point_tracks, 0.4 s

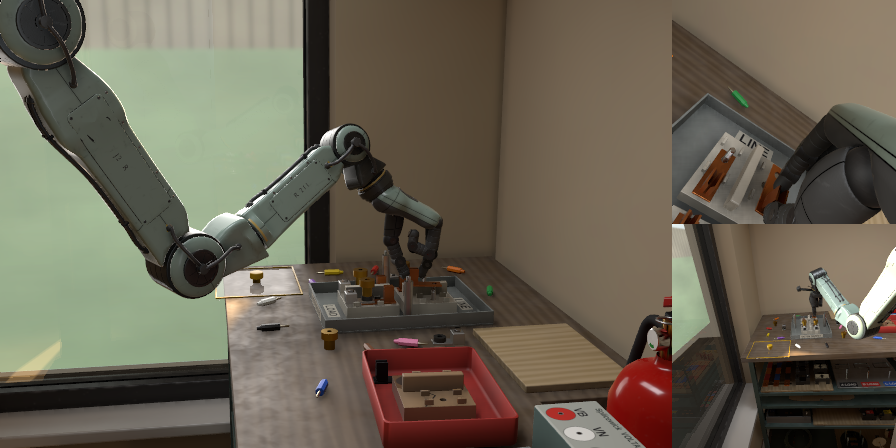R 141 82 1481, 2 97 23, 100 -4 8, 3, tips 20 41 148, 22 71 150, 8 54 76, -14 52 68. Base. Camera 500, 0 -97 -22
0: (412.8, 203.4, 1.453)
1: (406.5, 268.6, 1.480)
2: (419.0, 268.1, 1.481)
3: (0.020, 0.041, 0.148)
4: (0.022, 0.071, 0.150)
5: (0.008, 0.054, 0.076)
6: (-0.014, 0.052, 0.068)
base: (0.000, 0.000, 0.000)

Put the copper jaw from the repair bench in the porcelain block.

0: (413.0, 205.5, 1.454)
1: (407.5, 270.7, 1.480)
2: (418.4, 270.2, 1.482)
3: (0.021, 0.052, 0.145)
4: (0.023, 0.060, 0.146)
5: (0.008, 0.053, 0.077)
base: (0.000, 0.000, 0.001)
